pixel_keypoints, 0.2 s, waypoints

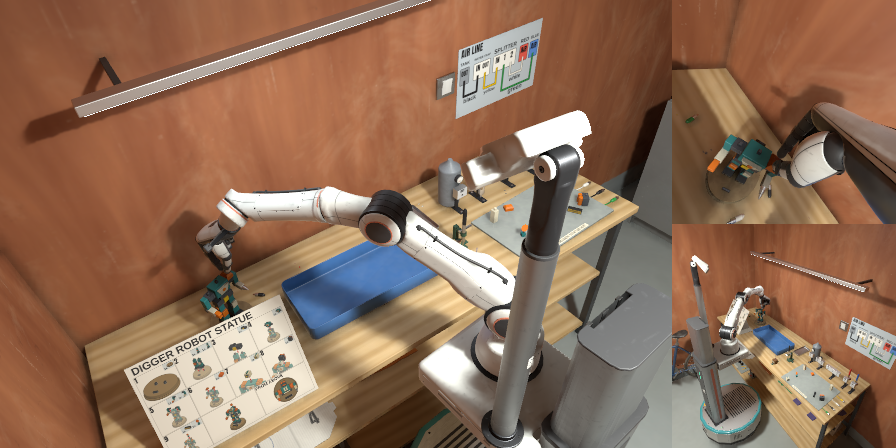R -341 129 1484, 14 76 64, -81 -28 51, 0, tips 21 53 176, 23 80 178, 9 62 106, -14 57 94, -30 56 85. Base. Camera 1251, -12 -75 -65

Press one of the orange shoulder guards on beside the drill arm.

R376517501389563501385560500t500504500i500495500m500500500r500500501l501500500
